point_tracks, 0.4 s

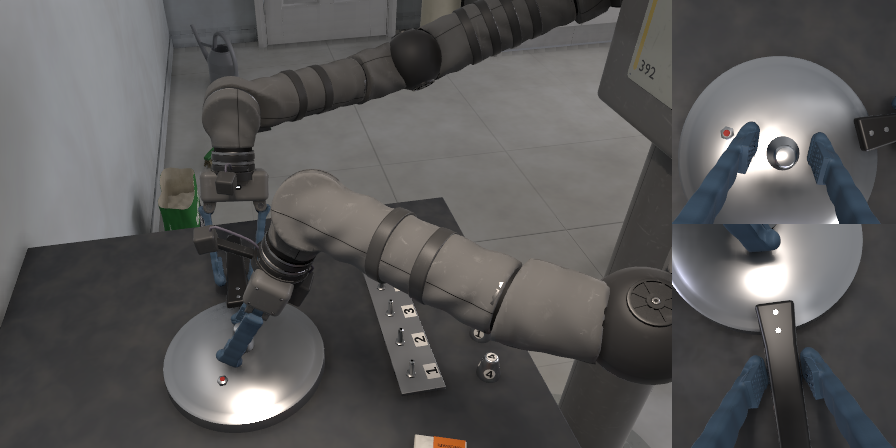R -154 78 931, -1 98 21, -98 4 -21, 33. L -131 150 801, -42 67 61, 16 -61 77, 48. Camera 666, -2 -78 -62
0: (233.5, 196.8, 0.906)
1: (252.9, 272.0, 0.937)
2: (218.4, 274.0, 0.926)
10: (268.8, 280.7, 0.727)
11: (244.4, 316.8, 0.827)
12: (229.6, 355.4, 0.774)

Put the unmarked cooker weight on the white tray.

0: (233.5, 197.3, 0.907)
1: (242.2, 273.1, 0.934)
2: (229.2, 273.8, 0.930)
10: (268.8, 280.9, 0.727)
11: (241.6, 324.3, 0.817)
12: (232.8, 347.3, 0.785)
